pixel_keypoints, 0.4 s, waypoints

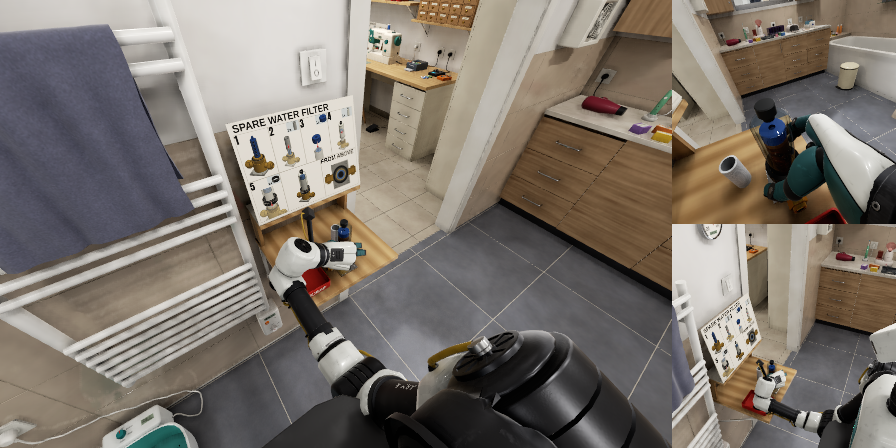R 21 71 797, 4 3 100, 100 5 -4, 76, tips 15 1 124, 24 93 126, 6 92 125, -10 40 66, -22 39 59. Base. Head -35 43. Camera 684, 1 -72 -69

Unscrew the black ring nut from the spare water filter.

R493539524492531527519545501t500500500i500500500m500500500r500500500l500500500 B500500500
